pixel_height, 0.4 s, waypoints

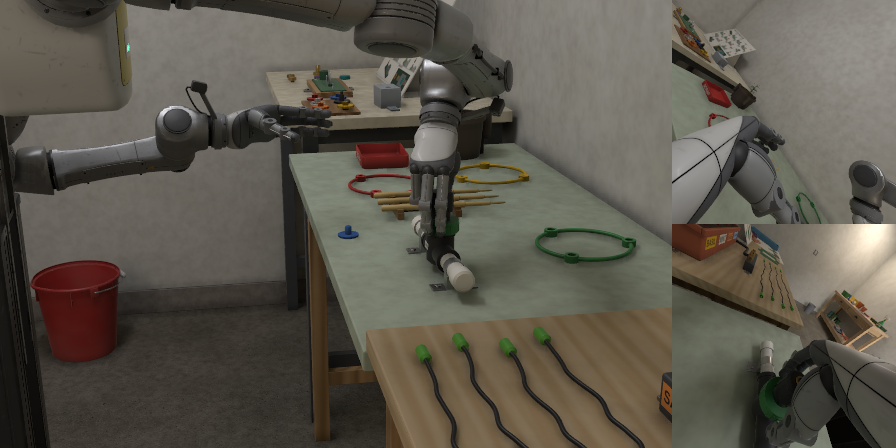R 156 418 1346, 1 100 -1, -32 0 -95, 65, tips 12 10 134, 26 91 136, 7 92 136, -11 44 71. L -54 309 1563, 90 7 -43, -44 3 -90, 104, tips 9 10 133, 25 -112 135, 7 -113 135, -11 -113 131. Camera 500, -1 30 95, 100 2 0

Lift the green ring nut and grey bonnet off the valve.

R439218081501603499499t500500500i500500500m500500500r500500500 L308125191500500500500
